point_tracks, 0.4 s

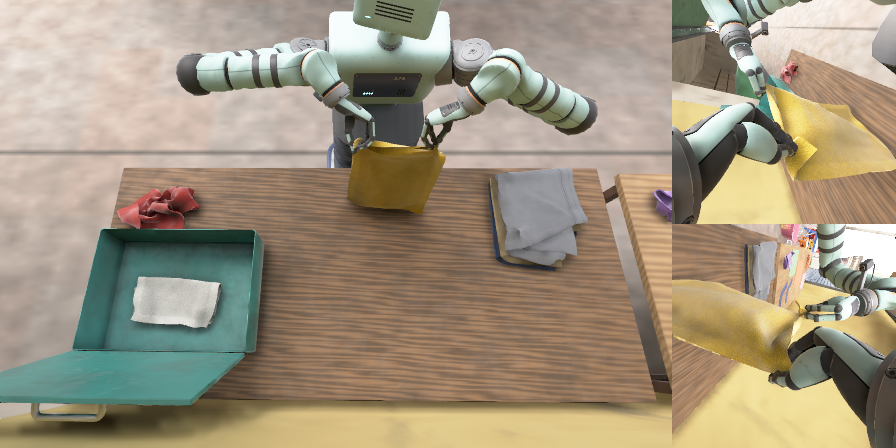R 55 -179 860, 0 96 27, 100 0 -1, 0, tips 12 29 105, 17 37 97, 4 38 96. L 232 -192 862, 1 65 76, 100 -2 1, 0, tips 10 -35 104, 17 -34 102, 4 -43 105. Base. Camera 1135, -1 -33 -94
0: (358.7, 94.1, 0.828)
1: (353.8, 147.6, 0.861)
2: (362.3, 147.6, 0.860)
3: (0.012, 0.029, 0.105)
4: (0.017, 0.037, 0.097)
5: (0.004, 0.038, 0.096)
10: (443.8, 96.2, 0.770)
11: (436.8, 142.2, 0.862)
12: (428.4, 142.4, 0.862)
13: (0.010, -0.035, 0.104)
14: (0.017, -0.034, 0.102)
15: (0.004, -0.043, 0.105)
base: (0.000, 0.000, 0.000)

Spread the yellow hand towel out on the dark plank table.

0: (358.2, 113.1, 0.850)
1: (353.4, 164.5, 0.886)
2: (361.6, 164.5, 0.885)
3: (0.011, 0.036, 0.104)
4: (0.017, 0.031, 0.094)
5: (0.004, 0.034, 0.093)
10: (440.4, 116.6, 0.798)
11: (434.2, 160.1, 0.887)
12: (426.1, 160.3, 0.886)
13: (0.017, -0.067, 0.085)
14: (0.015, -0.019, 0.092)
15: (0.004, -0.031, 0.098)
